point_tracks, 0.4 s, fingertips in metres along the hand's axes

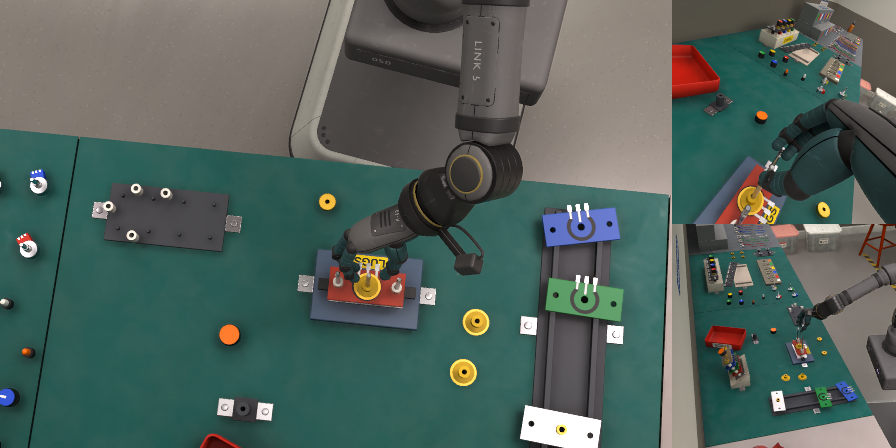R 40 57 1215, -4 57 82, -100 -4 -2, 23, tips 12 22 104, 18 57 105, 3 57 105. Base. Camera 1344, -1 -21 -98
0: (376.2, 212.9, 1.117)
1: (386.8, 272.4, 1.216)
2: (350.8, 270.8, 1.215)
3 thumb: (0.012, 0.022, 0.104)
4 index: (0.018, 0.057, 0.105)
5 middle: (0.003, 0.057, 0.105)
base: (0.000, 0.000, 0.000)

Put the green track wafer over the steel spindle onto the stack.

0: (391.5, 214.4, 1.107)
1: (409.1, 269.7, 1.208)
2: (366.3, 273.4, 1.206)
3 thumb: (0.012, 0.016, 0.104)
4 index: (0.018, 0.063, 0.105)
5 middle: (0.003, 0.063, 0.105)
